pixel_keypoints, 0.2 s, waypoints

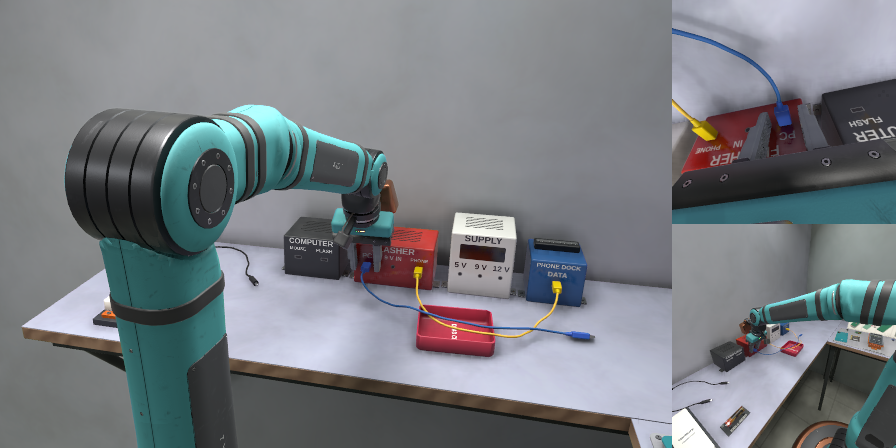R 59 79 1169, 8 76 64, -97 -8 22, 36. Camera 543, 0 -93 -36

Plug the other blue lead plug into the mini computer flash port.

R532462470548538471521533472
